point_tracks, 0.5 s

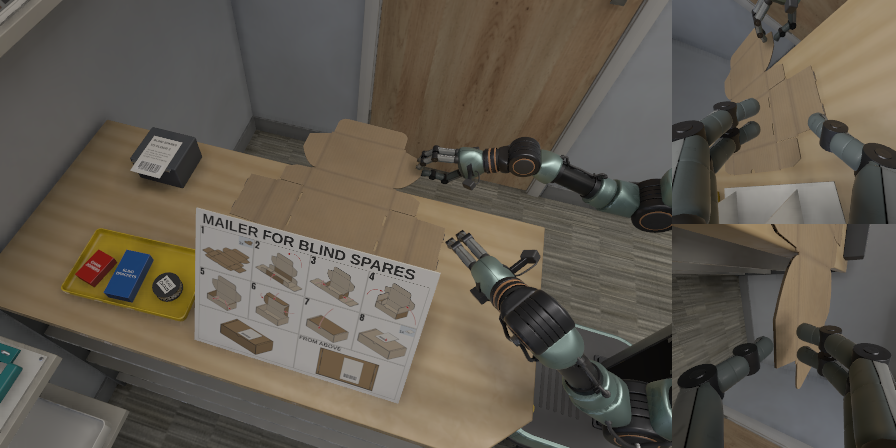R 225 -141 1150, -89 5 46, -41 -57 -72, 20, tips 0 -18 144, 12 19 146, -12 19 146. L 244 57 859, -19 -35 92, 56 73 39, 42, tips 0 30 145, 12 -29 146, -12 -29 146. Base. Camera 905, 1 -53 -84
0: (472.1, 161.8, 1.095)
1: (425.7, 172.4, 1.165)
2: (421.5, 162.0, 1.136)
3: (0.000, -0.018, 0.144)
4: (0.012, 0.019, 0.146)
5: (-0.012, 0.019, 0.146)
10: (496.3, 283.1, 0.749)
11: (471.1, 264.4, 0.872)
12: (456.3, 241.3, 0.847)
13: (0.000, 0.030, 0.145)
14: (0.012, -0.029, 0.146)
15: (-0.012, -0.029, 0.146)
base: (0.000, 0.000, 0.000)

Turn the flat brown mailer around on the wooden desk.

0: (465.2, 160.8, 1.097)
1: (419.4, 171.8, 1.167)
2: (414.7, 160.8, 1.137)
3: (0.000, -0.020, 0.146)
4: (0.012, 0.019, 0.147)
5: (-0.012, 0.019, 0.147)
10: (496.7, 283.3, 0.749)
11: (471.5, 264.7, 0.872)
12: (456.6, 241.4, 0.847)
